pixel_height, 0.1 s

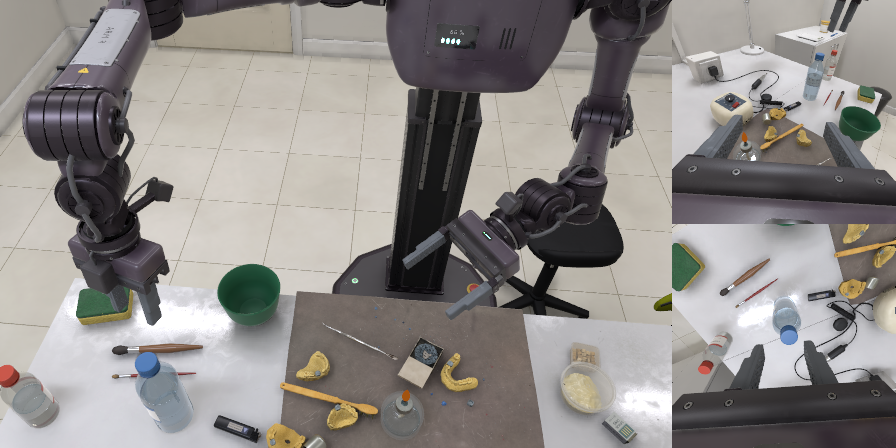R -272 632 410, -2 99 -13, 91 -4 -41, 46. L 143 675 478, -81 33 -48, -50 0 86, 96. Camera 913, 0 75 66, 100 0 0

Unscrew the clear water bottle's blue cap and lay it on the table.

R136330257509538496500 L423290223500500500500
